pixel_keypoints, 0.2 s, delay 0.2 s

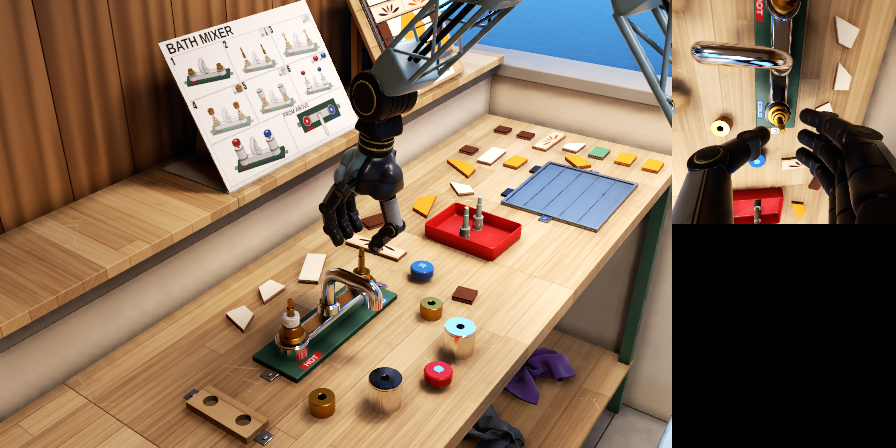R 46 20 1328, -10 82 56, -80 -41 45, 36, tips 0 -31 176, 30 28 178, 0 29 178, -30 29 178. Camera 820, -2 -87 -49

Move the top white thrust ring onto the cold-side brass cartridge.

R491441431501544430473522435t500500500i500501500m500501500r500501500
